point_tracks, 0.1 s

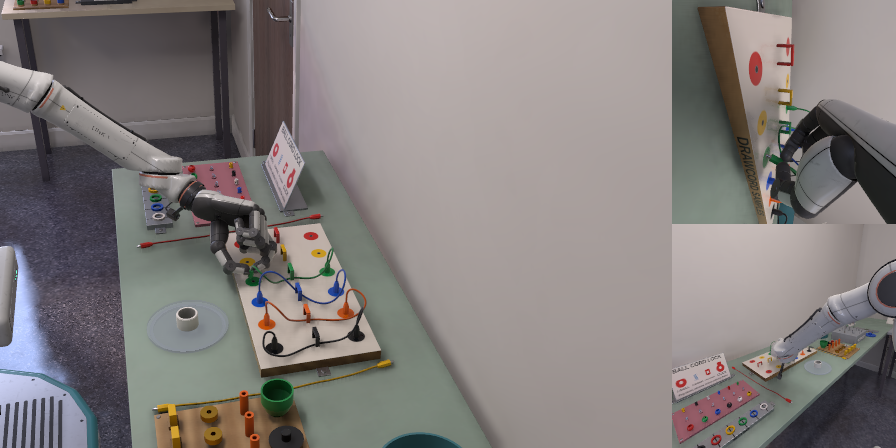R -172 102 1617, 29 90 -33, 94 -20 29, 0, tips 25 54 155, 26 78 157, 9 64 89, -15 61 79, -31 59 72. Base. Camera 1002, 4 -85 -53
0: (237.0, 220.3, 1.656)
1: (247.0, 273.4, 1.614)
2: (256.3, 271.3, 1.620)
3: (0.025, 0.054, 0.155)
4: (0.026, 0.078, 0.157)
5: (0.009, 0.064, 0.089)
6: (-0.015, 0.061, 0.079)
7: (-0.031, 0.059, 0.072)
base: (0.000, 0.000, 0.000)

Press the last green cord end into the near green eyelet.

0: (236.4, 218.5, 1.655)
1: (246.5, 271.6, 1.613)
2: (255.9, 269.5, 1.618)
3: (0.027, 0.062, 0.150)
4: (0.028, 0.071, 0.153)
6: (-0.015, 0.062, 0.078)
